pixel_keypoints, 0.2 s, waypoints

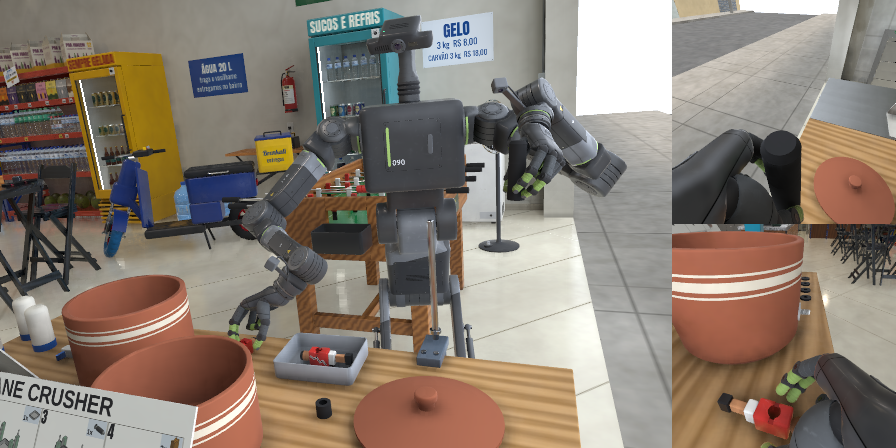R -205 266 1139, -23 94 -25, -84 -6 55, 50, tips 15 14 124, 24 79 125, 6 79 125, -10 40 66, -21 39 59. L 338 -69 935, -47 88 3, -33 -21 92, 23, tips 15 -26 124, 25 -62 126, 6 -66 125, -10 -43 56, -22 -42 51. Base. Camera 556, -10 -96 -25

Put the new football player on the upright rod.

R423601499419682500399674497t500499500i500499500m500499500r500500500l500500500 L709359500674443493683445508t503483496i497512496m500507498r500500500l501501501 B500500500
